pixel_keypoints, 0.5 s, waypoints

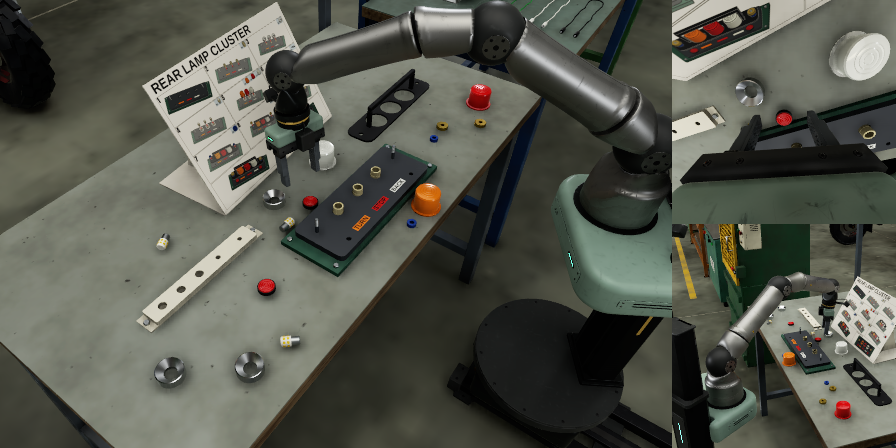R -74 -108 1119, 7 75 66, 78 -45 44, 66. Base. Camera 810, 1 -69 -73

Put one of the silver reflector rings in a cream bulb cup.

R438381496424461503450427512 B500500500
